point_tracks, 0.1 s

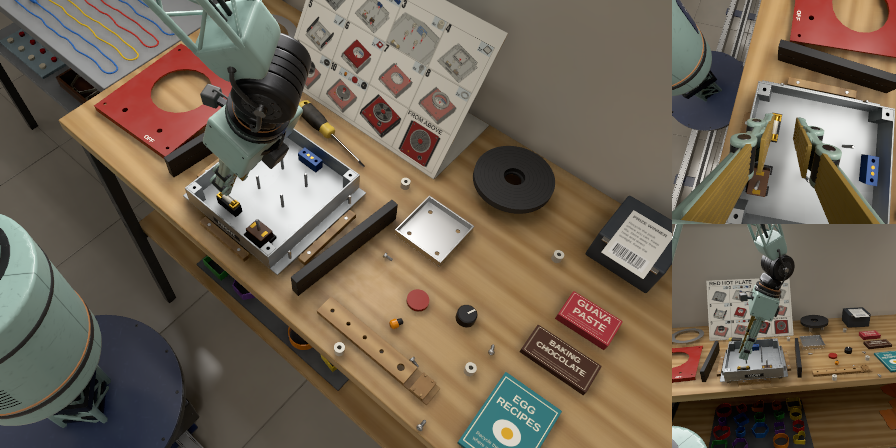R -182 -84 1063, -30 29 91, 63 -66 42, 30. Base. Camera 947, 0 -55 -84
0: (242.4, 147.8, 0.954)
1: (221.3, 184.2, 1.052)
2: (241.1, 166.4, 1.073)
base: (0.000, 0.000, 0.000)

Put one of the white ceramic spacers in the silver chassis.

0: (277.8, 133.3, 0.958)
1: (256.1, 178.0, 1.052)
2: (271.3, 158.4, 1.075)
